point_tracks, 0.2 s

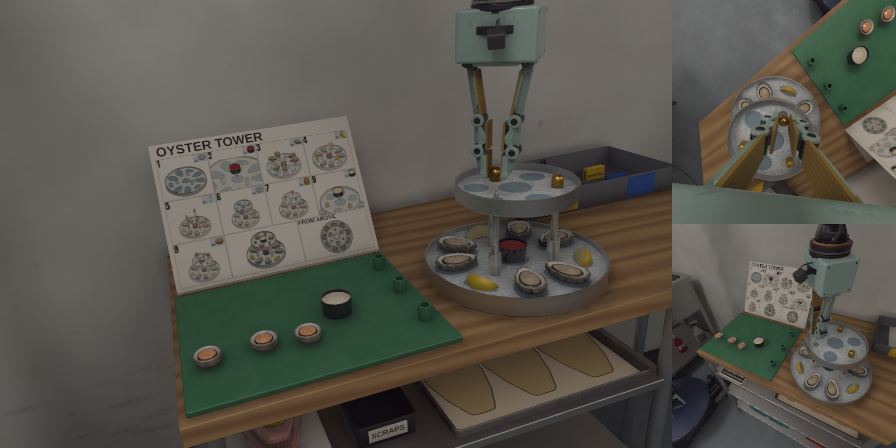R 263 -101 900, 8 92 38, -88 -12 47, 19. Base. Camera 505, -9 -92 -38
0: (497.9, 87.7, 0.854)
1: (507.2, 162.6, 0.891)
2: (483.4, 161.0, 0.909)
base: (0.000, 0.000, 0.000)

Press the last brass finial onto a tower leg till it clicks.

0: (497.0, 93.5, 0.858)
1: (501.6, 167.4, 0.899)
2: (489.3, 166.6, 0.908)
